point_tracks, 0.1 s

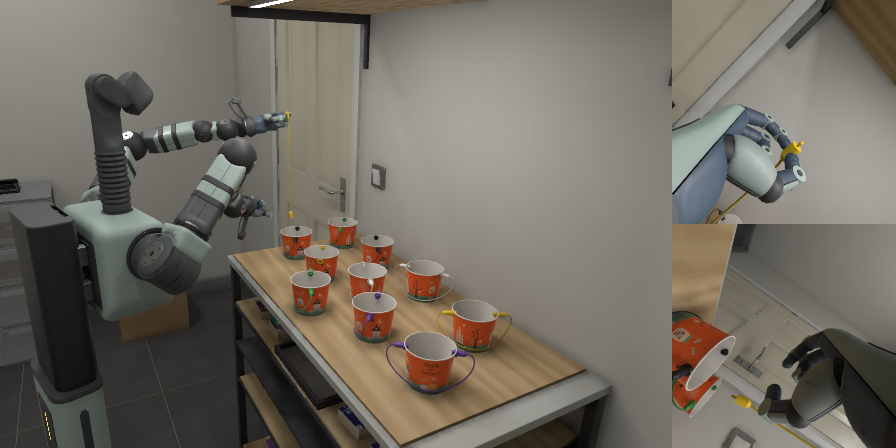R -216 -35 1609, 78 18 60, -55 -27 79, 14, tips 14 21 90, 14 58 92, 6 37 62, -9 33 55. L -144 -336 1544, 88 -1 -47, -45 28 -85, 2, tips 16 -28 90, 17 -46 92, 6 -38 53, -8 -36 47. Base. Camera 677, 2 -95 -32
0: (235.6, 204.8, 1.536)
1: (271.1, 213.5, 1.595)
2: (266.5, 210.8, 1.622)
3: (0.014, 0.021, 0.090)
4: (0.014, 0.058, 0.092)
5: (0.006, 0.037, 0.062)
6: (-0.009, 0.033, 0.055)
10: (257.7, 119.7, 1.601)
11: (286.9, 115.9, 1.535)
12: (290.6, 115.2, 1.553)
13: (0.016, -0.028, 0.090)
14: (0.017, -0.046, 0.092)
15: (0.006, -0.038, 0.053)
16: (-0.008, -0.036, 0.047)
base: (0.000, 0.000, 0.000)

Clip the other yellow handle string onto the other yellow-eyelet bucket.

0: (244.6, 204.8, 1.548)
1: (279.4, 213.4, 1.608)
2: (274.5, 210.7, 1.635)
3: (0.014, 0.020, 0.091)
5: (0.006, 0.036, 0.062)
10: (257.8, 119.7, 1.601)
11: (287.2, 115.9, 1.536)
12: (290.6, 115.2, 1.553)
13: (0.017, -0.038, 0.086)
14: (0.018, -0.036, 0.085)
